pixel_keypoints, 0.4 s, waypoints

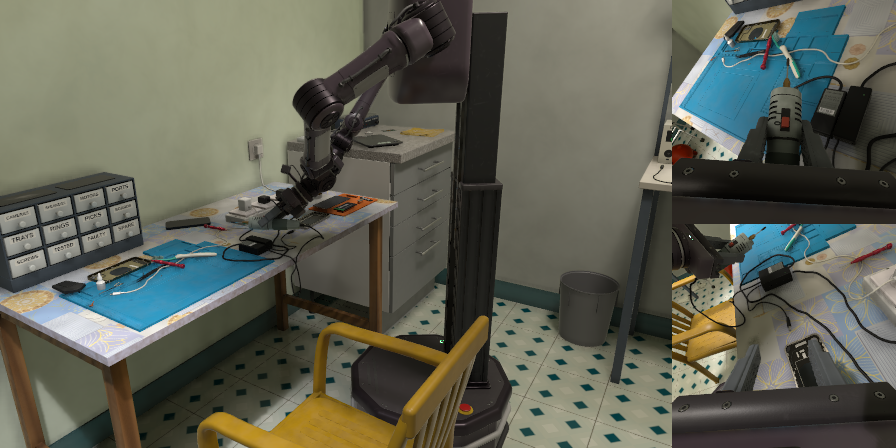R -74 -125 1805, -45 78 -43, -69 0 73, 54. L -202 -1 1529, -78 63 3, 17 17 97, 34. Base. Camera 603, -2 -94 -33

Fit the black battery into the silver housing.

R506404527498444534485443527 L447472477416515461416517483 B500500500
